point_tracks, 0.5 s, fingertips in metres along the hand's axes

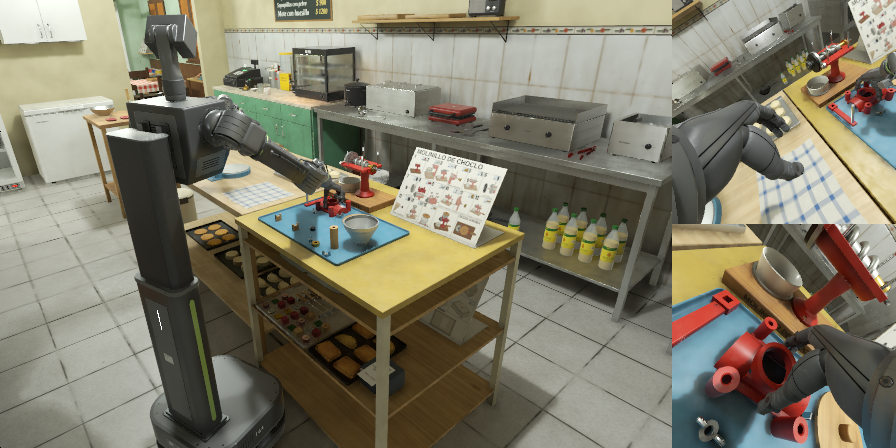R -12 -92 1922, 3 91 42, 78 -28 56, 76, tips 12 -5 104, 20 84 105, 5 84 105, -9 34 56, -18 33 50. L -353 -372 1965, 19 96 21, -81 28 -52, 46, tips 13 -10 105, 20 -69 106, 5 -69 105, -8 -34 55, -18 -33 50. Base. Camera 765, -3 -91 -42
0: (331.3, 175.3, 1.872)
1: (323.3, 204.6, 1.895)
2: (340.7, 198.9, 1.949)
3 thumb: (0.012, -0.005, 0.104)
4 index: (0.020, 0.084, 0.105)
5 middle: (0.005, 0.084, 0.105)
6 ring: (-0.009, 0.034, 0.056)
7 little: (-0.018, 0.033, 0.050)
10: (248.9, 111.6, 1.940)
11: (248.4, 140.4, 1.948)
12: (261.9, 137.7, 1.983)
13 thumb: (0.013, -0.010, 0.105)
14 index: (0.020, -0.069, 0.106)
15 middle: (0.005, -0.069, 0.105)
16 ring: (-0.008, -0.034, 0.055)
17 little: (-0.018, -0.033, 0.050)
base: (0.000, 0.000, 0.000)

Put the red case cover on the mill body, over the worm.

0: (331.4, 178.3, 1.878)
1: (323.6, 207.5, 1.901)
2: (340.9, 201.7, 1.955)
6 ring: (-0.009, 0.033, 0.055)
10: (248.9, 111.6, 1.939)
11: (248.4, 140.4, 1.948)
12: (261.9, 137.7, 1.983)
15 middle: (0.005, -0.070, 0.105)
